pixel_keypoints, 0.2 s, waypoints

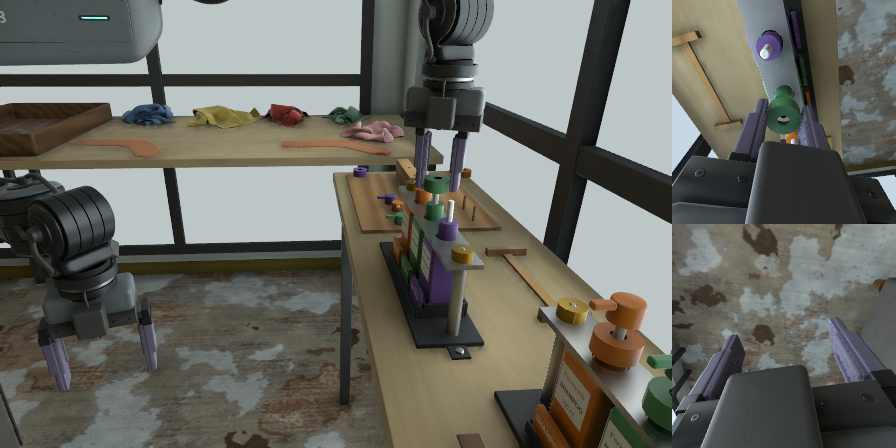R -300 188 596, -1 92 40, -93 14 -34, 94. L 141 -62 623, -1 92 40, -94 -15 32, 35. Base. Camera 1163, 1 -92 -40

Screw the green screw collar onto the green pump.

R255594500 L607322514581449512616456514
